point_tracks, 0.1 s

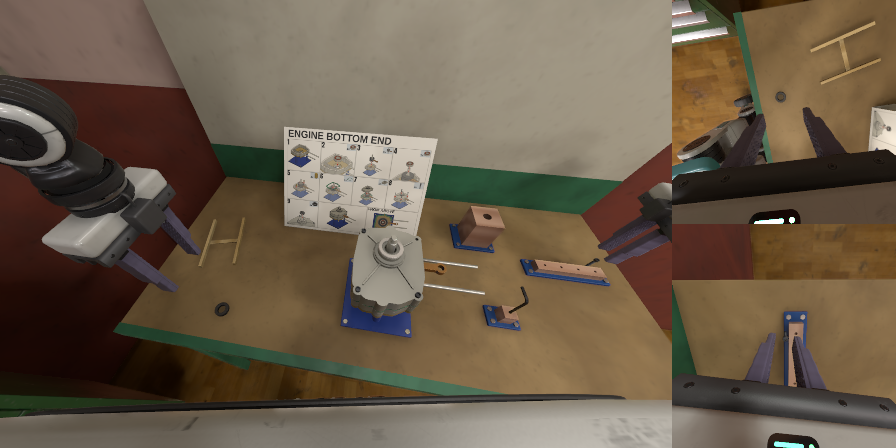R 674 69 549, -1 63 77, -30 74 -60, 28. L -277 75 397, 0 63 77, 15 -76 63, 62. Base. Camera 551, 0 -63 -77
0: (666.4, 219.6, 0.456)
1: (605.8, 243.4, 0.563)
2: (614.5, 259.4, 0.534)
10: (131.3, 222.2, 0.304)
11: (191.7, 246.1, 0.423)
12: (164.5, 287.0, 0.371)
base: (0.000, 0.000, 0.000)

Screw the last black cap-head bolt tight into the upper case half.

0: (665.6, 219.3, 0.456)
1: (605.5, 243.2, 0.563)
2: (614.1, 259.2, 0.534)
10: (131.2, 222.0, 0.304)
11: (191.7, 246.1, 0.423)
12: (164.4, 286.9, 0.371)
